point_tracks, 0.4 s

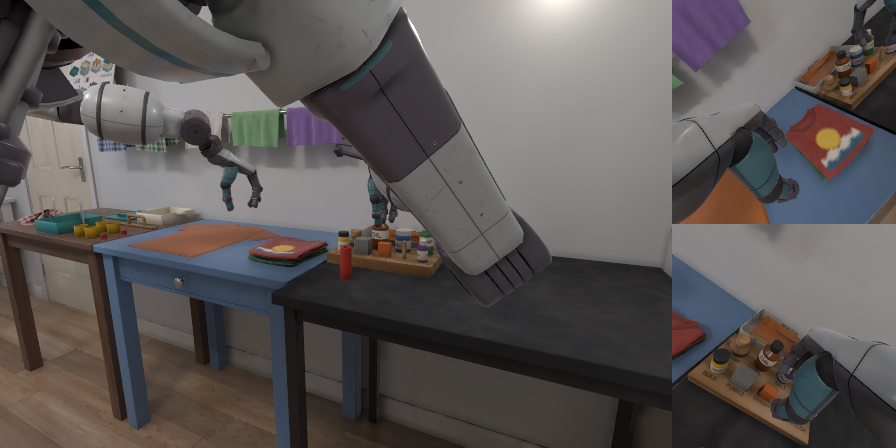R 129 -18 1004, 2 98 21, 44 -20 88, 46, tips 22 25 153, 30 91 155, 5 92 154. L -286 -63 1103, 2 98 20, -68 16 -72, 60, tips 22 -18 153, 30 -98 154, 6 -98 154. Base. Camera 1120, -1 -98 -21
0: (381.9, 173.0, 0.978)
1: (377.5, 218.7, 0.975)
2: (385.3, 214.4, 1.032)
3: (0.022, 0.025, 0.153)
4: (0.030, 0.091, 0.155)
5: (0.005, 0.092, 0.154)
10: (238.4, 162.4, 1.079)
11: (229.5, 203.8, 1.074)
12: (252.2, 200.7, 1.132)
13: (0.022, -0.018, 0.153)
14: (0.030, -0.098, 0.154)
15: (0.006, -0.098, 0.154)
base: (0.000, 0.000, 0.000)

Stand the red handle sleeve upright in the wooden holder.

0: (361.9, 175.1, 0.939)
1: (357.3, 222.4, 0.937)
2: (366.2, 218.4, 0.989)
3: (0.022, 0.031, 0.152)
4: (0.030, 0.087, 0.154)
5: (0.005, 0.090, 0.154)
10: (238.4, 162.4, 1.079)
11: (229.4, 203.8, 1.074)
12: (252.2, 200.7, 1.132)
14: (0.029, -0.099, 0.154)
